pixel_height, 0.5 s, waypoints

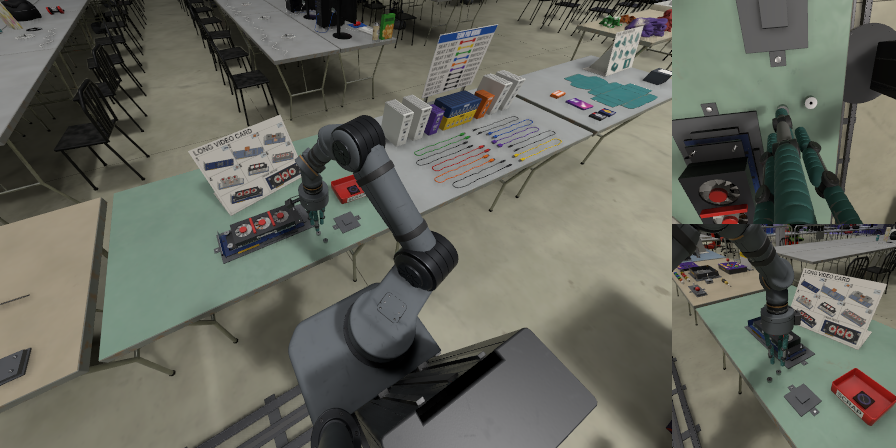R -76 722 532, 0 100 0, 91 0 -42, 28. Base. Camera 797, 0 81 59, 100 0 0

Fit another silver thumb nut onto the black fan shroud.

R317231016499496499500 B500500500
